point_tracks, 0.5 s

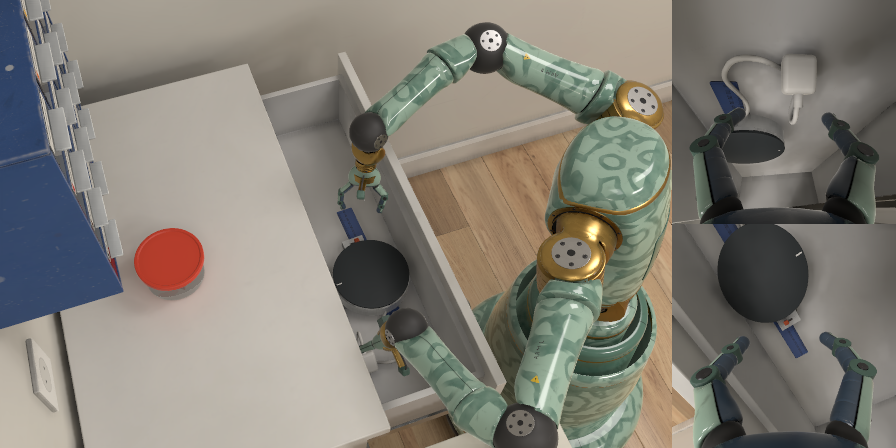R 47 -31 1420, -5 72 69, -99 -10 3, 56, tips 0 -33 96, 0 34 97. L 73 215 1368, -22 29 93, -92 27 -30, 61, tips 0 36 96, 0 -36 96. Camera 1357, 0 -52 -85
0: (365.6, 155.4, 1.337)
1: (380.9, 208.0, 1.419)
2: (340.0, 204.0, 1.421)
3: (0.000, -0.033, 0.096)
4: (0.000, 0.034, 0.097)
10: (395.8, 333.4, 1.256)
11: (355.4, 351.1, 1.355)
12: (396.3, 336.7, 1.380)
13: (0.000, 0.036, 0.096)
14: (0.000, -0.036, 0.096)

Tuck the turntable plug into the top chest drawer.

0: (370.9, 141.8, 1.307)
1: (383.3, 199.0, 1.386)
2: (342.5, 190.1, 1.394)
10: (394.1, 338.6, 1.252)
11: (352.7, 355.8, 1.350)
12: (393.7, 341.5, 1.376)
